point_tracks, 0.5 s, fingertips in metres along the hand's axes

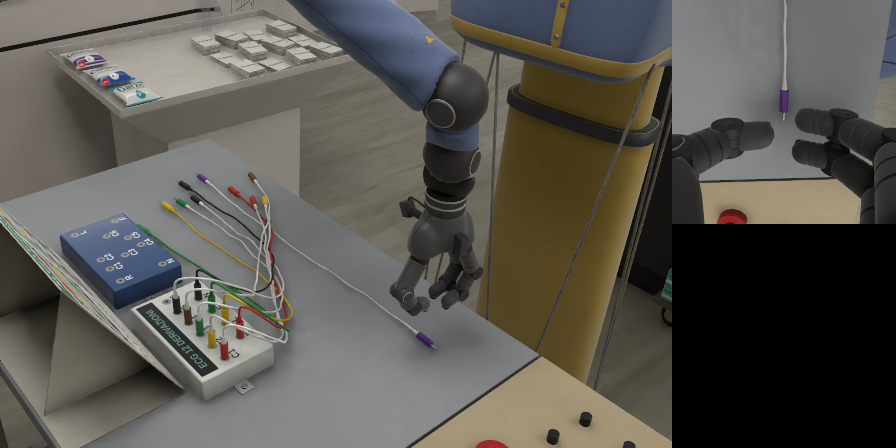R 151 126 1210, -4 84 54, 82 -28 50, 16, tips 0 -20 159, 15 18 160, -15 18 160. Base. Camera 836, 3 -84 -54
0: (439.2, 240.1, 1.146)
1: (422.1, 307.1, 1.201)
2: (439.3, 299.5, 1.219)
3 thumb: (0.000, -0.020, 0.159)
4 index: (0.015, 0.018, 0.160)
5 middle: (-0.015, 0.018, 0.160)
base: (0.000, 0.000, 0.000)

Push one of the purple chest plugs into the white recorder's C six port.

0: (429.0, 265.5, 1.187)
1: (412.7, 329.3, 1.242)
2: (428.9, 321.3, 1.261)
3 thumb: (0.000, -0.020, 0.158)
